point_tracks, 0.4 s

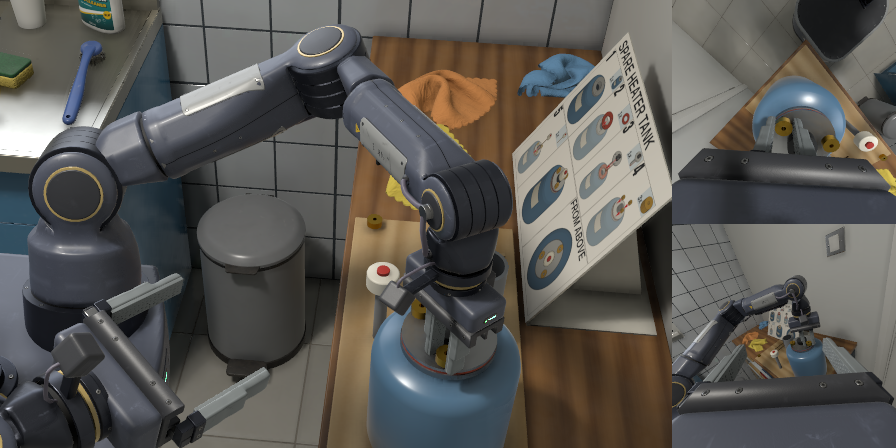R -109 95 798, 70 -35 63, 67 64 -39, 110. L 122 145 1040, -2 75 66, -57 -55 61, 25. Base. Camera 1773, 2 -75 -66
0: (89.4, 398.4, 0.723)
1: (164.3, 283.5, 0.823)
2: (257.1, 386.4, 0.773)
10: (454.7, 275.6, 0.961)
11: (431.0, 339.5, 1.054)
12: (456.7, 364.6, 1.027)
base: (0.000, 0.000, 0.000)

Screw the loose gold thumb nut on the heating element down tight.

0: (89.3, 398.3, 0.723)
1: (164.1, 283.4, 0.824)
2: (256.9, 386.2, 0.773)
10: (455.8, 276.7, 0.961)
11: (421.0, 342.8, 1.050)
12: (469.2, 363.6, 1.029)
